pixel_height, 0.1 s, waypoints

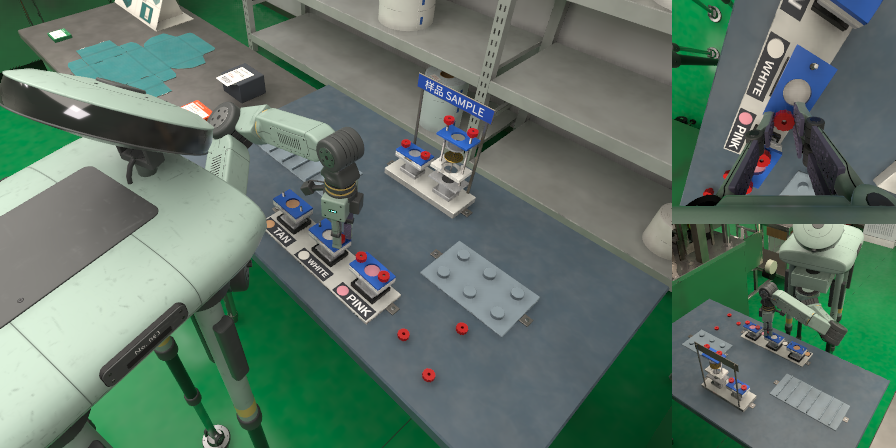R 8 800 710, 0 100 0, 36 0 93, 24. Base. Camera 899, 0 73 68, 100 0 0

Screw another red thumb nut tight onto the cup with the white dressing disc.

R339235098500446500509 B500500500
